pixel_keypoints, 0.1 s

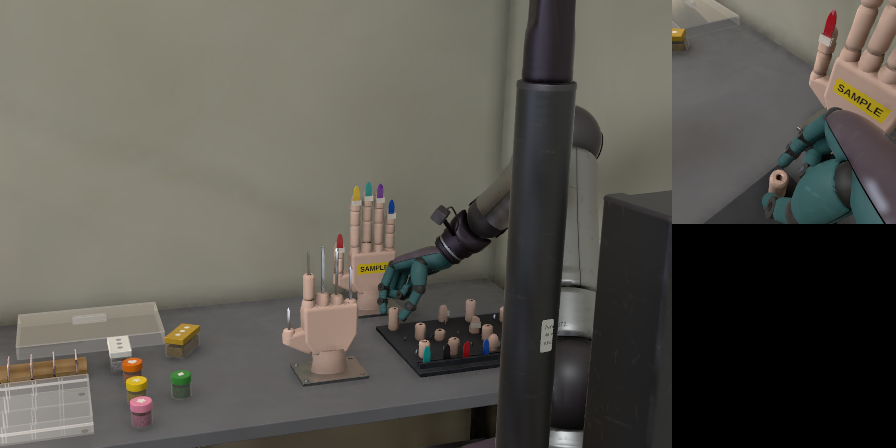R 104 153 1600, -34 93 -13, -73 -18 65, 16, tips 15 25 125, 15 69 125, 7 44 74, -10 40 66, -22 39 60. Camera 616, 1 -96 -27

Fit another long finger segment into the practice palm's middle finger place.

R579533500563629502551624499t500506500i500495500m500500500r500500500l500500500
